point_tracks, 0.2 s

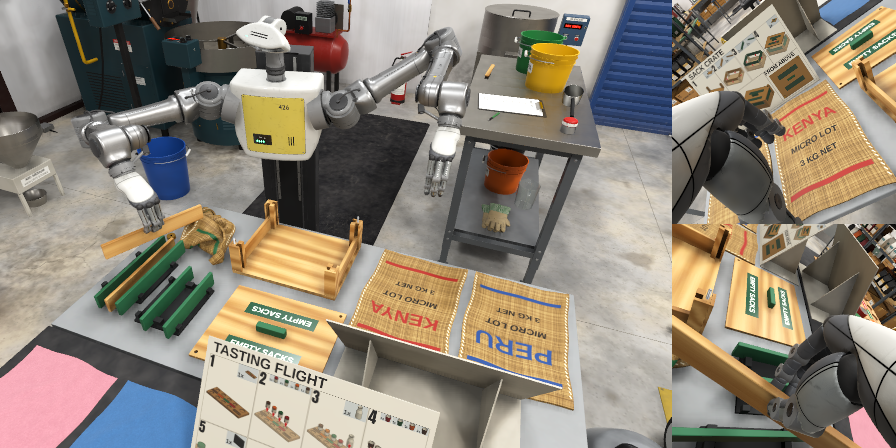R -494 0 1206, -1 81 59, 72 42 -56, 5, tips 17 41 133, 24 62 135, 6 62 135, -11 62 131. L 273 -125 1254, -3 80 60, 27 -57 78, 104, tips 9 10 133, 25 -112 135, 6 -113 135, -11 -113 131. Base. Camera 918, 2 -80 -60
0: (141.9, 184.9, 1.135)
1: (150.6, 221.0, 1.212)
2: (155.0, 224.8, 1.199)
3: (0.017, 0.041, 0.133)
4: (0.024, 0.062, 0.135)
5: (0.006, 0.062, 0.135)
6: (-0.011, 0.062, 0.131)
10: (438.9, 140.0, 1.182)
11: (433.9, 168.4, 1.302)
12: (429.4, 190.0, 1.206)
13: (0.009, 0.010, 0.133)
14: (0.025, -0.112, 0.135)
15: (0.006, -0.113, 0.135)
16: (-0.011, -0.113, 0.131)
base: (0.000, 0.000, 0.000)

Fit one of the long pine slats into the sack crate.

0: (157.5, 183.3, 1.129)
1: (165.9, 219.6, 1.207)
2: (168.7, 223.1, 1.194)
3: (0.016, 0.060, 0.126)
4: (0.022, 0.051, 0.131)
5: (0.006, 0.057, 0.132)
6: (-0.011, 0.059, 0.130)
10: (439.2, 140.1, 1.182)
11: (433.9, 168.5, 1.302)
12: (429.5, 190.1, 1.206)
